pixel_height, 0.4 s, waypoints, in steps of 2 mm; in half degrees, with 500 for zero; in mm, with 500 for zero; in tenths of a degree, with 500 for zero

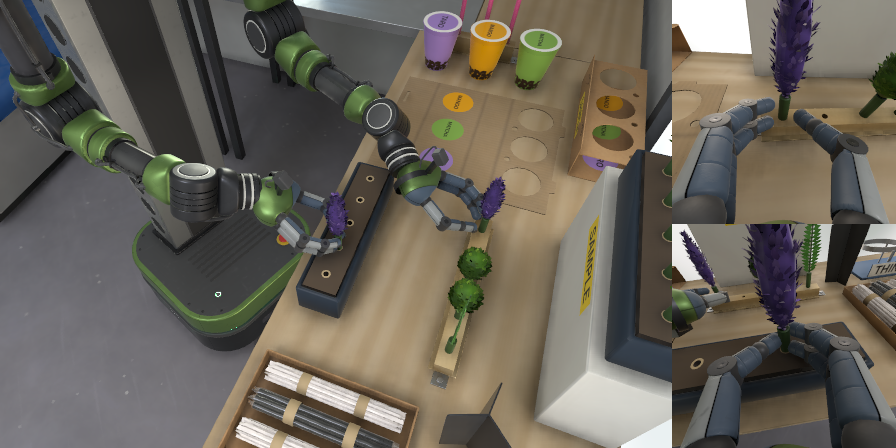R -20 657 464, 83 35 -44, -47 0 -88, 5, tips 0 -11 144, 12 12 147, -12 11 146. L 226 693 528, 82 35 -46, -49 0 -87, 20, tips 0 19 145, 12 -18 147, -12 -18 146. Base. Camera 1524, -2 80 60, 100 3 0

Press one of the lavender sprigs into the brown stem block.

R324232435501500501508t500495500i500505500m500505500 L480220415500500500490t500495500i500506500m500506500 B500500500
